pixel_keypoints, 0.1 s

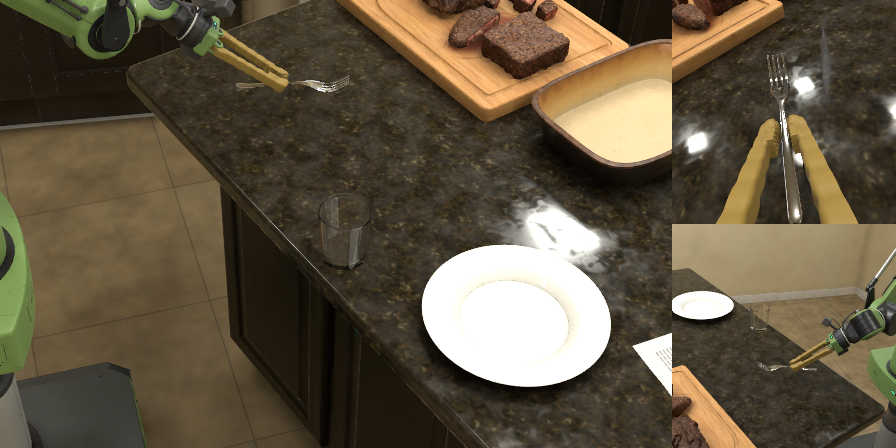R -100 -249 1919, 78 44 46, 3 70 -72, 7. Camera 1223, 2 -72 -69

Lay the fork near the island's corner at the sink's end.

R377241498433281503435291506
